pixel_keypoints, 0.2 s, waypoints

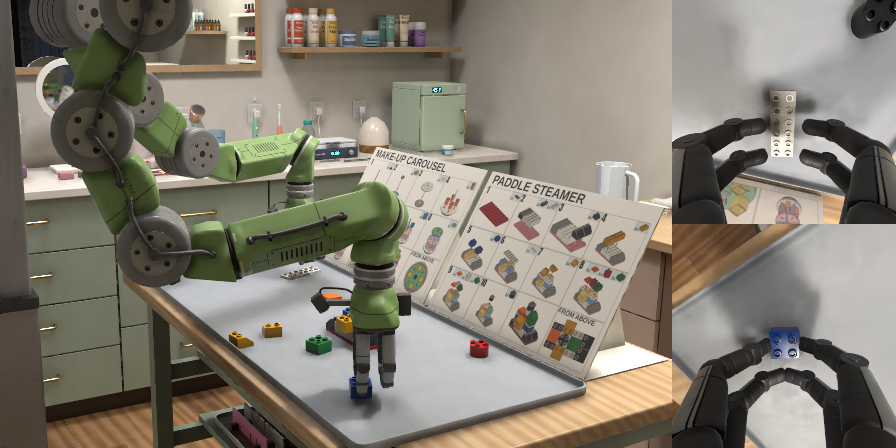R 55 232 1259, 0 98 21, -5 -21 98, 24, tips 18 -19 145, 18 21 145, -18 5 140, -18 -4 140. L -80 85 1915, 0 98 21, -71 -15 69, 34, tips 19 25 130, 18 -25 131, -18 -25 130, -18 25 131. Base. Camera 1348, 0 -98 -21

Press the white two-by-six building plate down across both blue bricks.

R538592511536713517537703505t500534480i500452469m500471480r500529479 L463477500454552501473558499t500500500i500499500m500499500r500500500 B500500500
